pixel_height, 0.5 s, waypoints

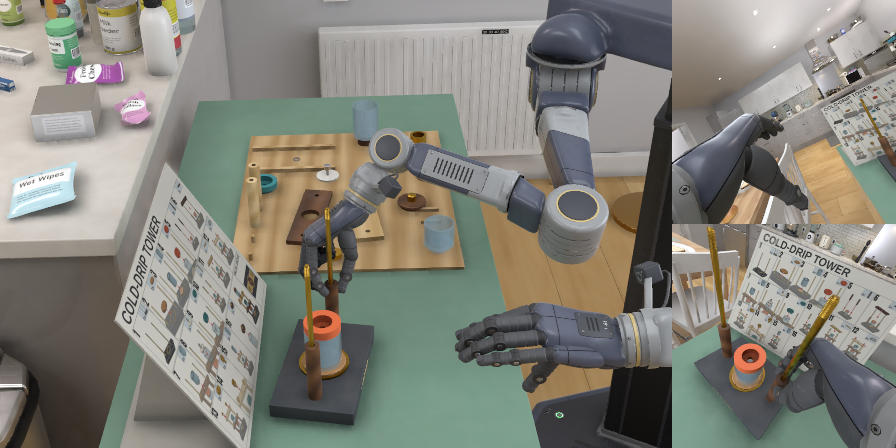R -37 888 1192, 3 94 -34, -99 -3 -17, 13, tips 14 32 124, 24 60 125, 7 61 125, -10 43 56, -22 42 51. L 166 724 817, -71 69 12, 70 71 9, 96, tips 15 12 123, 21 -106 124, 4 -106 125, -13 -107 122, -28 -104 102. Base. Camera 1013, -2 54 84, 100 3 0

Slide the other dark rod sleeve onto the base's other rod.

R331287121500500500508t500496500i500505500m500504500r500500500l501500500 L499360289 B500500500
